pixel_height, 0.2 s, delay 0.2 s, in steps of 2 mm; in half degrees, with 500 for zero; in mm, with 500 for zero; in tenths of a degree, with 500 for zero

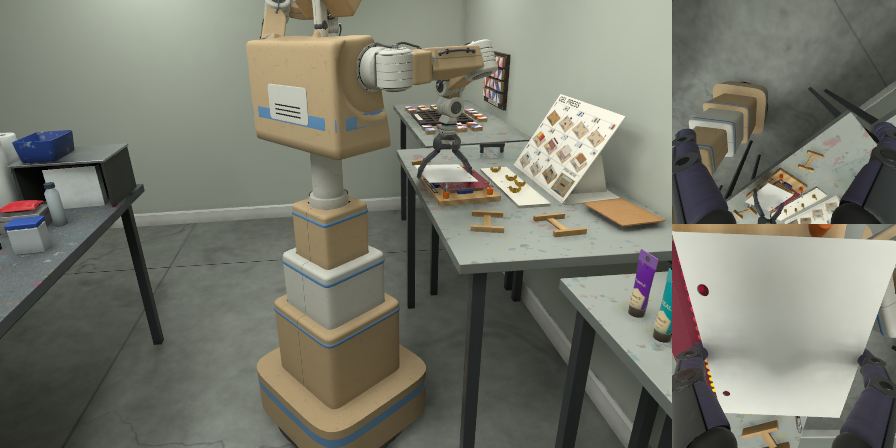R 340 538 1602, -6 100 -1, -99 -6 -10, 126, tips 0 -90 136, 0 87 137. L -28 282 2043, 0 100 0, 64 0 76, 126, tips 0 101 127, 0 -103 129. Base. Camera 1412, -2 40 92, 100 6 0

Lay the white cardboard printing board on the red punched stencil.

R443175437t500525510i500462512 L332086565500500500500t500501499i500500500 B500500500
